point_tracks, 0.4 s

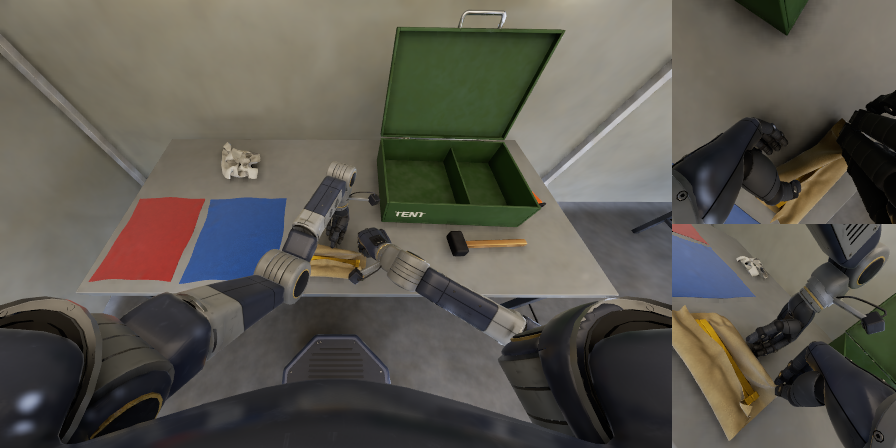R 84 82 692, -6 39 92, -33 -87 35, 0, tips 13 41 125, 20 52 126, 3 48 126, -12 47 122, -28 49 109. L 0 60 743, -26 95 16, -22 10 -97, 55, tips 15 -12 124, 21 -82 125, 4 -82 125, -13 -82 122, -27 -85 110. Base. Head 0 57. Camera 705, 0 -54 -84
0: (370.3, 236.4, 0.582)
1: (363.5, 252.6, 0.688)
2: (361.1, 246.7, 0.695)
3: (0.013, 0.041, 0.125)
4: (0.020, 0.052, 0.126)
5: (0.003, 0.048, 0.126)
6: (-0.012, 0.047, 0.122)
7: (-0.028, 0.049, 0.109)
10: (344.5, 206.1, 0.723)
11: (332.2, 243.2, 0.707)
12: (337.3, 239.1, 0.779)
13: (0.015, -0.012, 0.124)
14: (0.021, -0.082, 0.125)
15: (0.004, -0.082, 0.125)
16: (-0.013, -0.082, 0.122)
17: (-0.027, -0.085, 0.110)
base: (0.000, 0.000, 0.000)
head: (0.000, 0.996)

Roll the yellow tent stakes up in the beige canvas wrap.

0: (370.3, 234.7, 0.583)
1: (363.5, 251.0, 0.689)
2: (361.1, 245.1, 0.696)
3: (0.017, 0.068, 0.113)
4: (0.020, 0.034, 0.119)
5: (0.005, 0.040, 0.122)
10: (345.1, 207.0, 0.723)
11: (332.5, 244.0, 0.705)
12: (337.6, 240.0, 0.778)
14: (0.021, -0.081, 0.125)
16: (-0.012, -0.082, 0.122)
head: (0.003, 0.994)
